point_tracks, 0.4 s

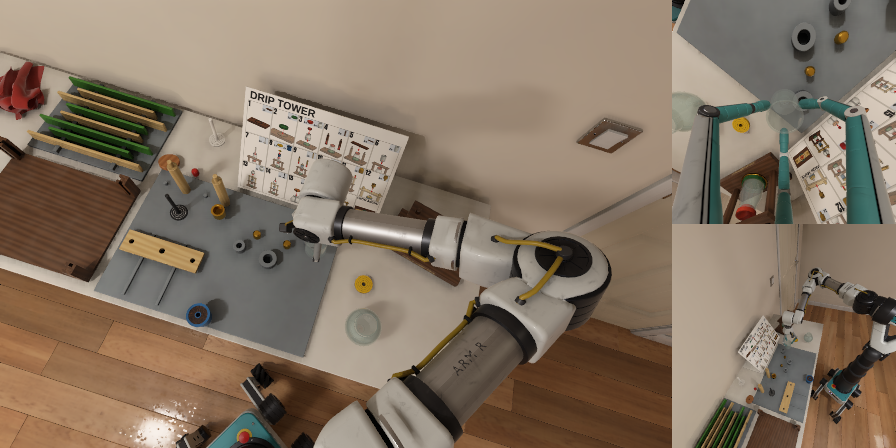R -46 43 912, -10 38 92, 8 -92 38, 50, tips 0 -30 199, 28 16 199, -27 16 199. Base. Camera 1001, 10 -37 -92
0: (319.4, 221.9, 0.802)
1: (314.9, 253.7, 0.899)
2: (317.6, 227.2, 0.926)
3: (0.000, -0.030, 0.199)
4: (0.028, 0.016, 0.199)
5: (-0.027, 0.016, 0.199)
base: (0.000, 0.000, 0.000)

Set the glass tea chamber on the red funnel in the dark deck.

0: (362.9, 210.4, 0.767)
1: (353.0, 241.6, 0.867)
2: (355.4, 220.2, 0.888)
3: (0.000, -0.018, 0.196)
4: (0.012, 0.007, 0.194)
5: (-0.011, 0.006, 0.194)
